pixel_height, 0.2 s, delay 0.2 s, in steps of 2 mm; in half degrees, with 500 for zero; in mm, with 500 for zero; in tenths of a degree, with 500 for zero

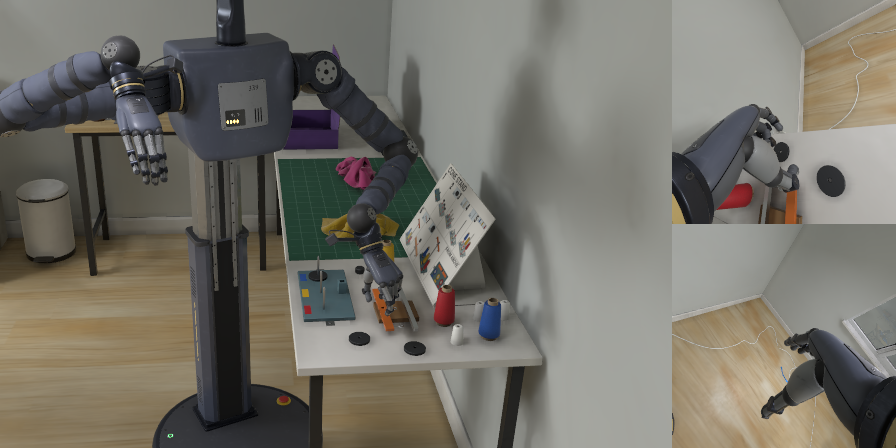R -342 544 1408, 0 100 0, 47 0 -88, 96, tips 15 -12 123, 21 106 124, 4 106 125, -13 107 122, -28 104 102. L 128 996 1657, 0 100 0, -56 0 83, 40, tips 15 -9 117, 15 -85 119, 6 -43 75, -10 -41 66, -21 -39 59. Base. Camera 1903, 1 42 91, 100 -2 0

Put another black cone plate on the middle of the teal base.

R151166679 L360318421501517500497t500499497i499501496m500500499r500500499l500500500 B500500500
